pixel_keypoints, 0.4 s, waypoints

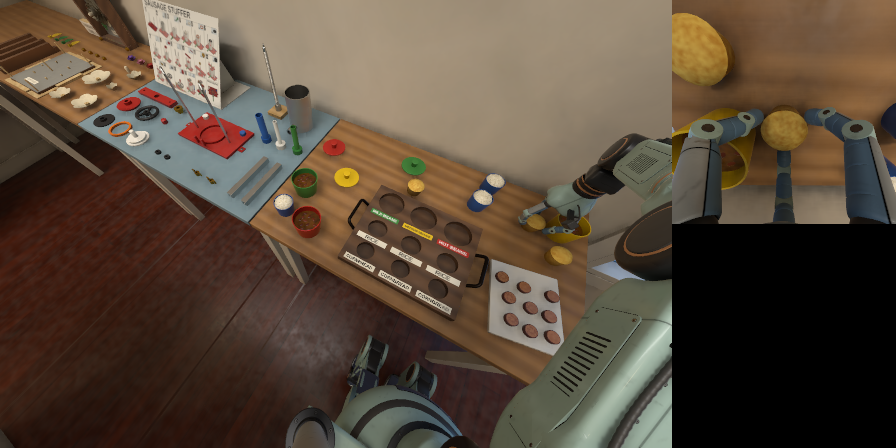R 595 -9 665, 0 49 87, -50 -76 42, 54, tips 0 -35 147, 30 17 147, -30 17 147. Base. Camera 613, 0 -48 -88

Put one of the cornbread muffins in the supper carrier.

R736457495707503503691483490t500507499i493495498m507495498 B500500500
